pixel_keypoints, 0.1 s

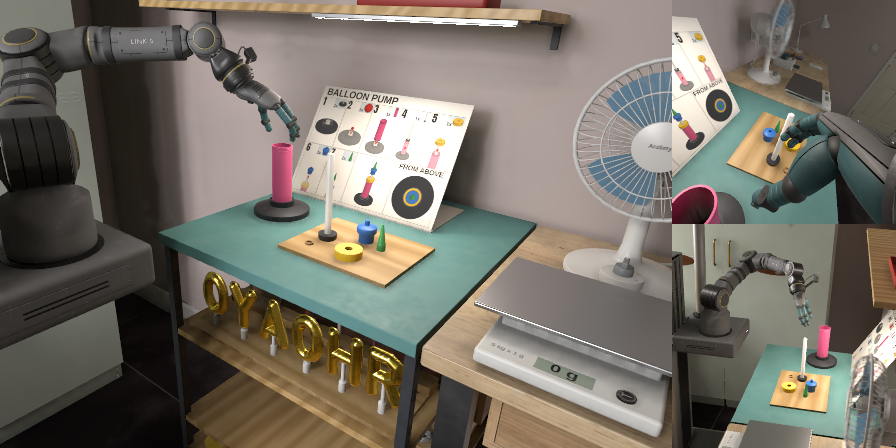R -112 -192 999, 26 70 66, 74 30 -60, 66, tips 12 0 104, 18 78 105, 4 79 106. Base. Camera 1300, 5 -92 -38

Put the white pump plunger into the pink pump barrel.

R424297445442365456468377446t500500500i500500500m500500500 B500500500
